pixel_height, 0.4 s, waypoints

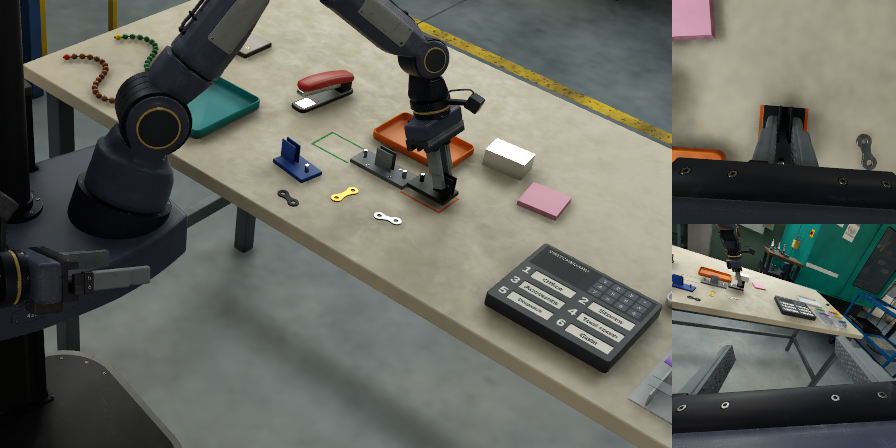R -164 875 1056, 85 18 50, 52 -44 -73, 110. L 314 1066 1604, 29 93 -23, -63 1 -78, 14. Camera 1111, 7 59 80, 99 -12 0

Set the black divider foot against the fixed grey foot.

R118266236500500500500 L438182035500500500486
